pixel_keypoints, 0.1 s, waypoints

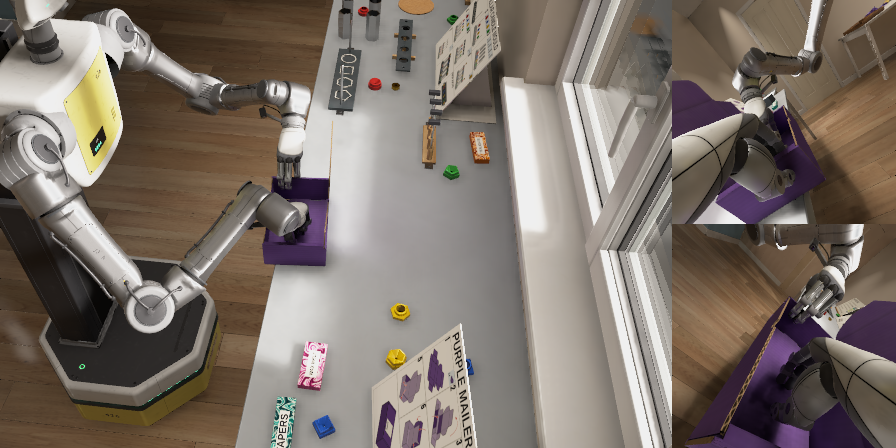R -103 35 1658, 13 66 74, 14 -75 65, 27, tips 15 30 134, 25 73 135, 6 74 135, -11 44 70. L -135 -111 1734, -2 87 50, 0 -50 87, 4, tips 17 -41 132, 25 -62 134, 7 -61 135, -11 -46 60. Base. Camera 2056, 2 -67 -74

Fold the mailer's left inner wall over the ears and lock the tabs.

R451475503457535501461511505t500500500i500500500m500500500r500500498 L449380503450439500449442505t499485495i499505499m499510496r500500501 B500500500
